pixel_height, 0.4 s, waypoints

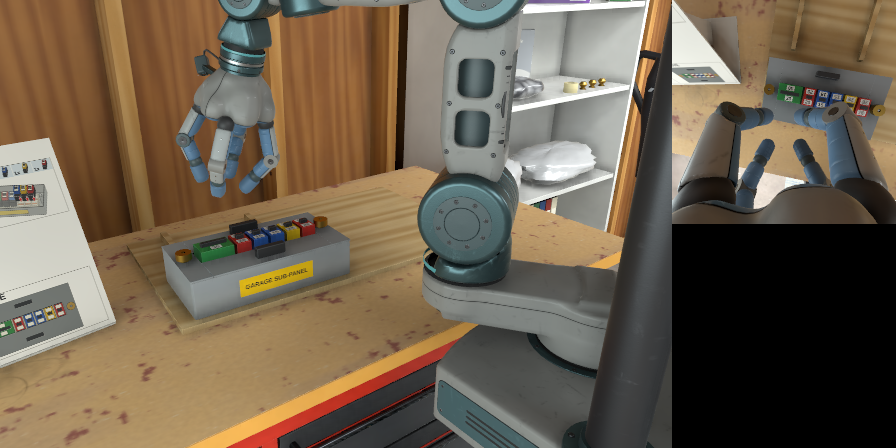R -167 258 796, -24 97 9, 97 24 -5, 46, tips 0 -32 158, 32 0 158, 0 32 158, -32 0 158. Base. Camera 476, -1 39 92, 100 1 0

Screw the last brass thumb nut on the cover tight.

R244162239504501509499t500500500i499500500m500500500r500500500 B500500500
